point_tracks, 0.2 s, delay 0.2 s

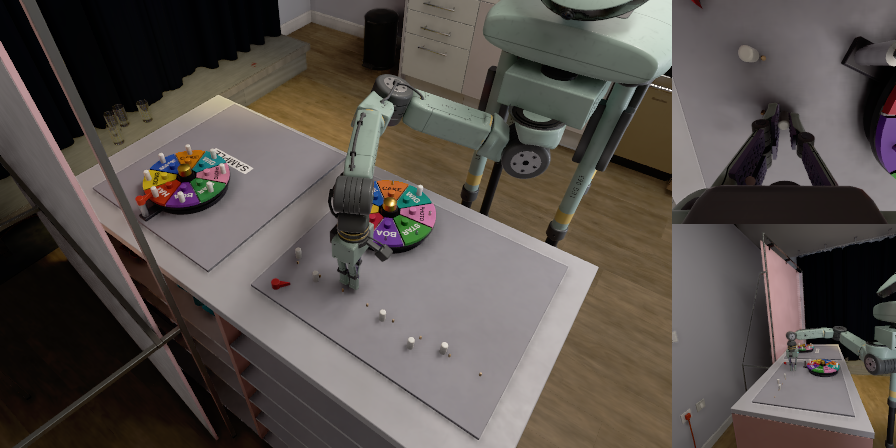R 36 117 1023, 1 69 72, 54 -62 58, 12. Base. Camera 855, -1 -69 -72
0: (351.9, 239.7, 0.936)
1: (347.4, 280.4, 1.013)
2: (354.8, 270.7, 1.032)
base: (0.000, 0.000, 0.000)

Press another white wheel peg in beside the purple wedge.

0: (360.7, 222.3, 0.928)
1: (356.8, 262.9, 1.009)
2: (361.4, 256.9, 1.020)
